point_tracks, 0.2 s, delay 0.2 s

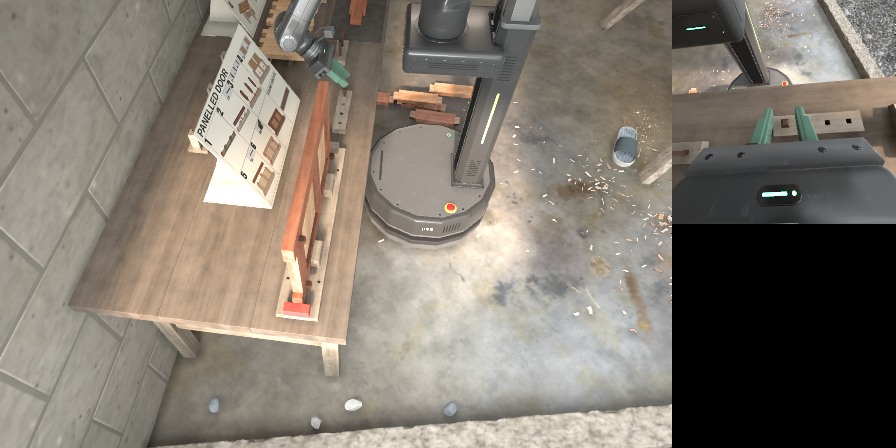R 25 -440 1465, 71 46 53, -13 83 -54, 31. Base. Camera 1849, -2 -55 -83
0: (314.3, 51.7, 1.401)
1: (344.4, 71.8, 1.479)
2: (342.4, 83.1, 1.451)
base: (0.000, 0.000, 0.000)

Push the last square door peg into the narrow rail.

0: (314.7, 61.6, 1.428)
1: (344.3, 80.2, 1.506)
2: (342.7, 91.5, 1.479)
